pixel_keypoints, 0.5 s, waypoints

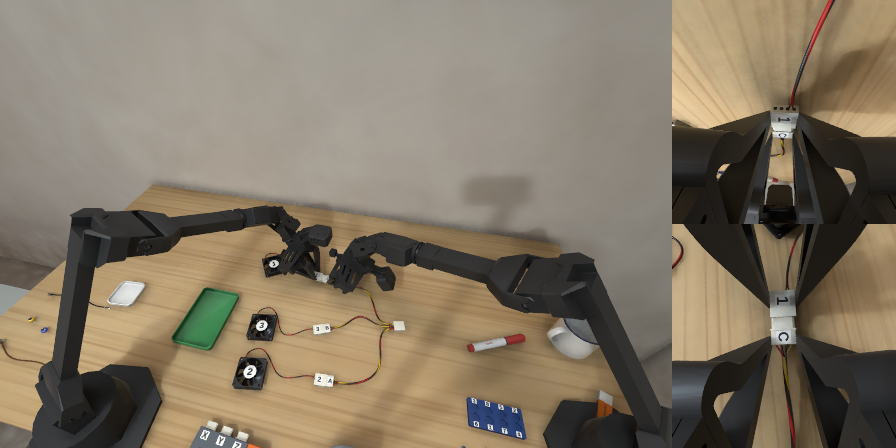R -10 146 804, -51 52 69, 30 -65 70, 22. L -53 132 812, 46 75 47, 32 -64 70, 23. Camera 674, 0 -74 -68

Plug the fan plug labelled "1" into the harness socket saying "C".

R520551500494588504498573497 L457525499482565498477580505
